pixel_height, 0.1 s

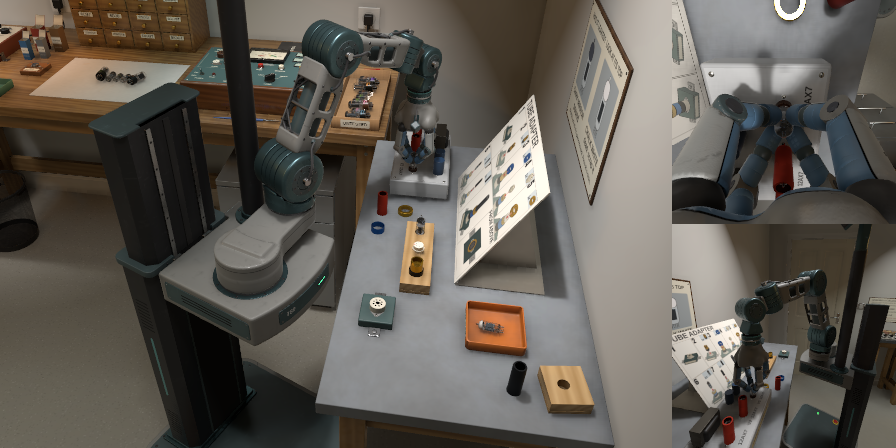R 195 841 1366, 0 100 0, -58 0 81, 13, tips 0 -16 156, 16 0 156, 0 16 156, -16 0 156. Base. Camera 942, 0 61 79, 100 1 0

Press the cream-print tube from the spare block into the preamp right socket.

R413154100500500500504t500497500i503500500m500503500r497500500 B500500500
